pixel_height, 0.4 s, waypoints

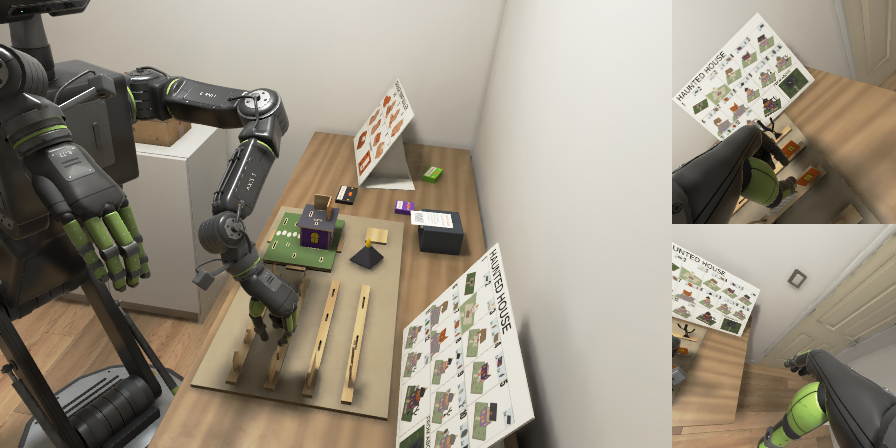R -254 378 526, 0 100 0, 83 0 -56, 96, tips 15 -12 123, 21 106 124, 4 106 125, -13 107 122, -28 104 102. L -71 693 723, -1 100 0, -95 0 31, 8, tips 15 -31 124, 15 -63 125, 7 -44 74, -10 -40 66, -22 -39 60. Base. Camera 806, 3 52 86, 100 -7 0

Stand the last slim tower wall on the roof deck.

R107252428500500500500 L272357064501482500501t500500500i500500500m500500500r500500500l501500500 B500500500
